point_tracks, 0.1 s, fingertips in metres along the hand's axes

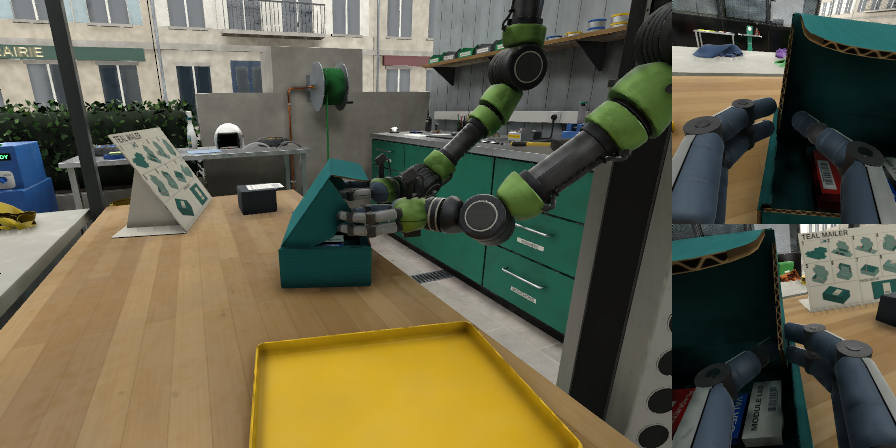R -4 -74 895, -100 5 2, 0 -28 96, 0, tips 0 -8 145, 12 7 145, -12 7 145. L 18 -9 673, -100 8 -1, -4 -30 95, 14, tips 0 16 145, 12 -15 146, -12 -15 146. Base. Camera 316, -2 -96 -29
0: (383.9, 189.1, 0.893)
1: (333.1, 192.7, 0.886)
2: (333.1, 191.0, 0.905)
3 thumb: (0.000, -0.008, 0.145)
4 index: (0.012, 0.007, 0.145)
5 middle: (-0.012, 0.007, 0.145)
10: (412.0, 212.7, 0.675)
11: (344.4, 215.2, 0.689)
12: (345.5, 220.7, 0.657)
13 thumb: (0.000, 0.016, 0.145)
14 index: (0.012, -0.015, 0.146)
15 middle: (-0.012, -0.015, 0.146)
base: (0.000, 0.000, 0.000)

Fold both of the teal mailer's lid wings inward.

0: (383.8, 189.3, 0.893)
1: (333.0, 192.9, 0.885)
2: (333.1, 191.1, 0.905)
3 thumb: (0.000, 0.012, 0.133)
4 index: (0.012, -0.008, 0.138)
5 middle: (-0.012, -0.008, 0.139)
10: (428.3, 211.5, 0.675)
11: (359.4, 211.2, 0.707)
12: (363.4, 222.6, 0.640)
13 thumb: (0.000, 0.033, 0.145)
14 index: (0.012, -0.035, 0.146)
15 middle: (-0.012, -0.035, 0.145)
